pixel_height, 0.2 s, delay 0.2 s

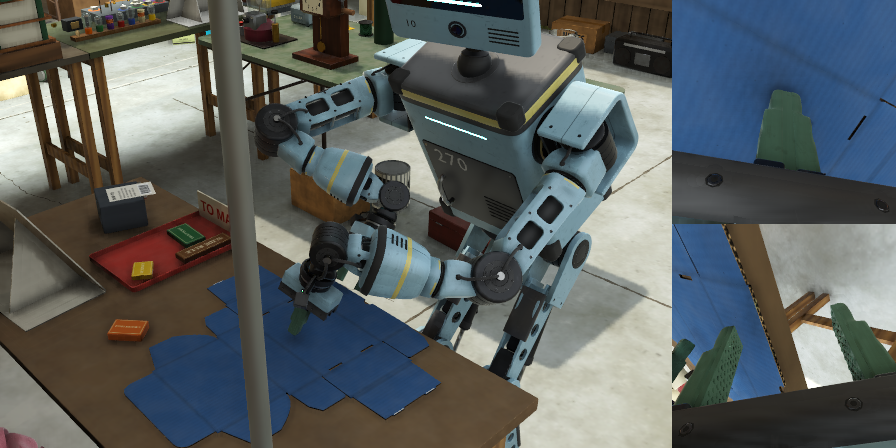R 13 952 1475, -48 71 -52, 54 70 47, 68. L -99 925 1269, -35 93 10, -79 -35 50, 0. Base. Camera 956, -1 48 88, 100 2 0

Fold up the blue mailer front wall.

R350280004 L296331021500500500501 B500500500
